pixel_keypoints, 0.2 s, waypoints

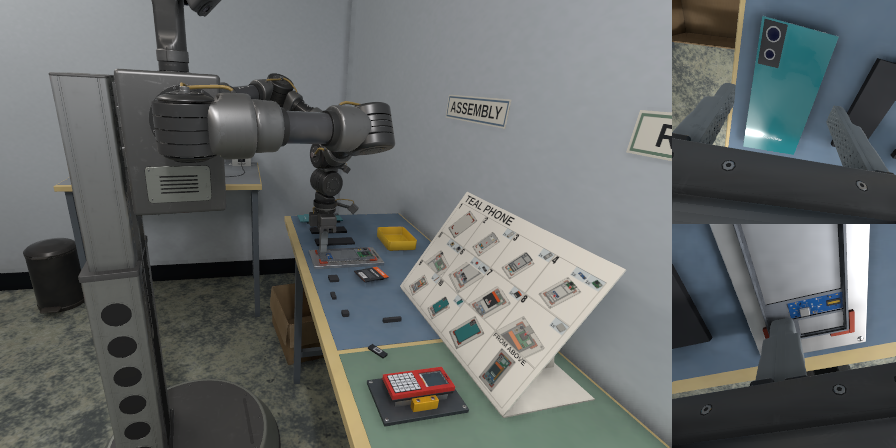R -39 74 1127, -6 93 35, 23 36 -90, 0. L -41 -76 1423, -5 94 35, 26 35 -90, 88. Base. Camera 500, 6 -93 -35

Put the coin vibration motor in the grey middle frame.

R488477499 L490423500 B500500500
